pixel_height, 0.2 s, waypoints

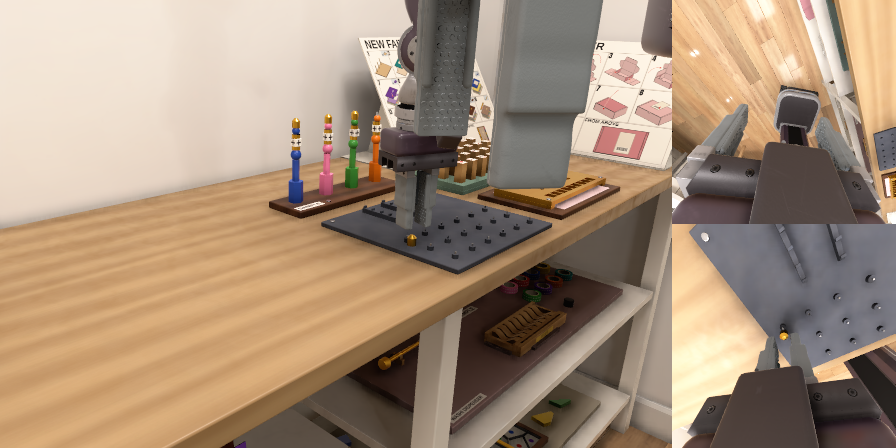R 114 262 780, 0 100 0, 90 0 43, 19. L 66 49 273, 0 100 0, -15 0 99, 94. Base. Camera 303, 1 33 94, 100 -3 0

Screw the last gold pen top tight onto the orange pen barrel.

R413216041500500500500 L476130254 B500500500
